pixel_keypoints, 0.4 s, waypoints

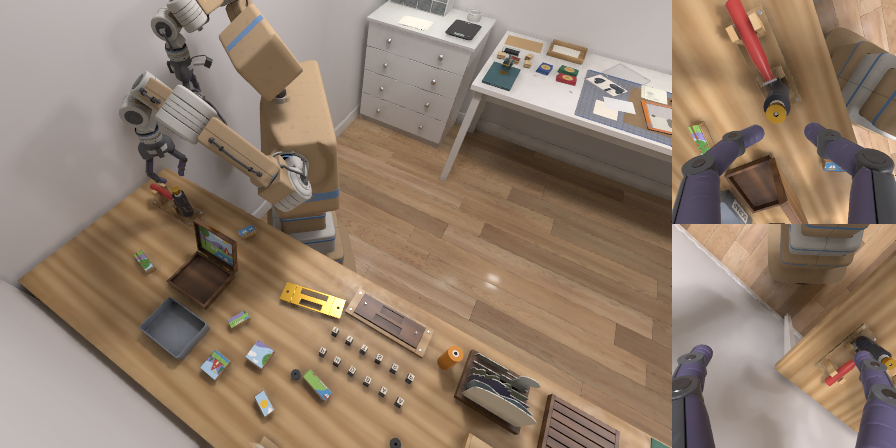R -456 -399 1069, -3 58 82, 16 81 -57, 126, tips 0 -74 146, 0 74 147. L -506 -149 1012, -3 58 81, 80 -47 37, 36, tips 0 27 146, 0 -26 147. Base. Camera 945, 3 -58 -81

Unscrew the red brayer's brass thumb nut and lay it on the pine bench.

R347263500362297500358337500 L320382500345421500327432500t500500500i500500500 B515508496
